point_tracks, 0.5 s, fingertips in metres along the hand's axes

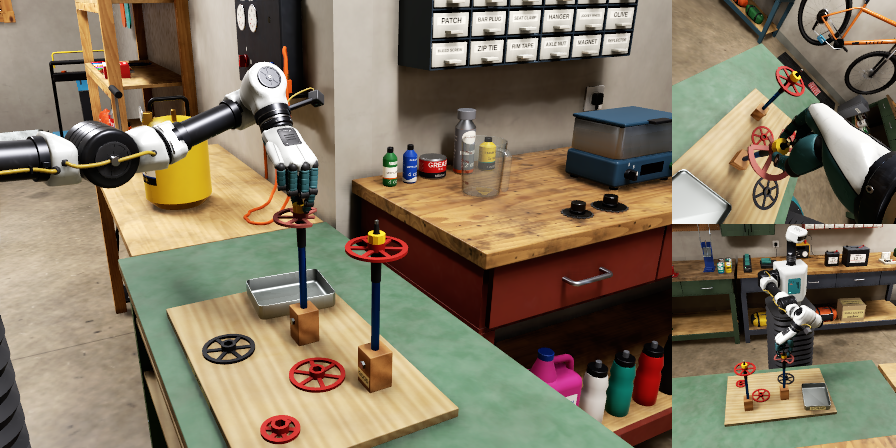R -63 -37 1095, 0 94 35, 53 30 -79, 11, tips 16 28 124, 15 65 125, 6 44 71, -10 40 64, -21 39 57. Base. Camera 650, -1 -94 -35
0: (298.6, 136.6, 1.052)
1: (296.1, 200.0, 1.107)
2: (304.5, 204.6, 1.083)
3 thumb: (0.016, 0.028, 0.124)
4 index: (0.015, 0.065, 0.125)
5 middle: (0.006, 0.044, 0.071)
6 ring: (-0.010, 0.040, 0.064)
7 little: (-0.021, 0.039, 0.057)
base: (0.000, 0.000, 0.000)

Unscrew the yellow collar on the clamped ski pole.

0: (297.9, 136.7, 1.052)
1: (294.8, 201.7, 1.098)
2: (304.8, 203.1, 1.091)
3 thumb: (0.017, 0.046, 0.118)
4 index: (0.018, 0.046, 0.118)
5 middle: (0.006, 0.044, 0.066)
6 ring: (-0.010, 0.040, 0.059)
7 little: (-0.021, 0.040, 0.053)
